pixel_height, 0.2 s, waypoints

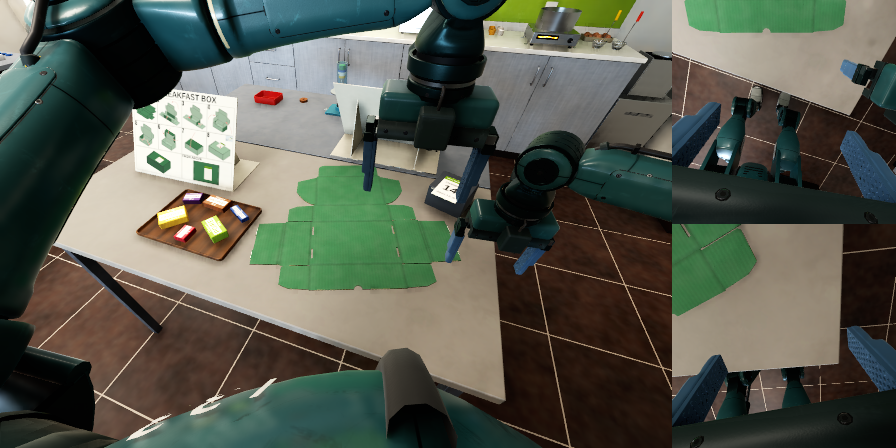R 268 400 306, -1 100 1, 98 1 -21, 110. L 103 221 292, 0 100 0, 98 0 -21, 110. Base. Head 12 45. Camera 602, 0 71 71, 100 0 0

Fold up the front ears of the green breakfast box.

R484260202 L414185380 B505511489 E499499
